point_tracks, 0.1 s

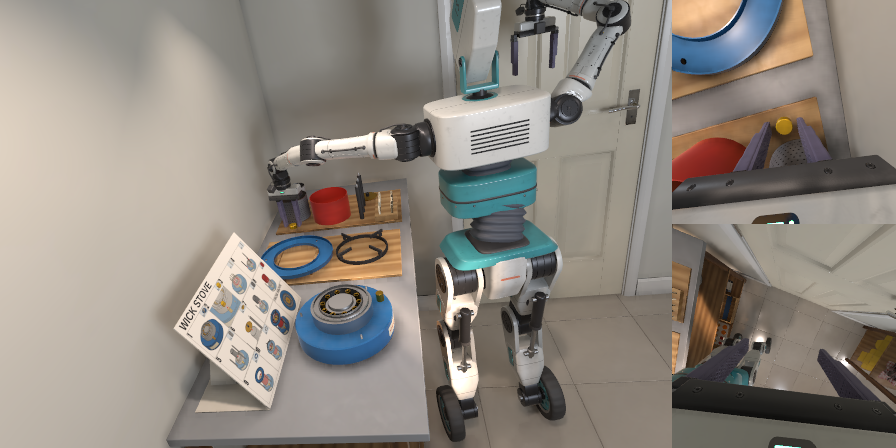R 727 -572 1626, 18 87 45, 98 -20 1, 128. L -180 -3 1833, 18 87 45, -96 4 29, 48. Base. Camera 829, -18 -87 -45
0: (533.4, 32.5, 1.571)
1: (513.0, 71.4, 1.624)
2: (552.1, 63.4, 1.627)
10: (285.0, 196.2, 1.778)
11: (284.0, 222.6, 1.843)
12: (299.2, 221.9, 1.823)
base: (0.000, 0.000, 0.000)

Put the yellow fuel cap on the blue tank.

0: (533.5, 32.5, 1.571)
1: (513.0, 71.4, 1.624)
2: (552.1, 63.4, 1.627)
10: (285.4, 197.8, 1.782)
11: (287.7, 224.0, 1.842)
12: (296.2, 223.6, 1.831)
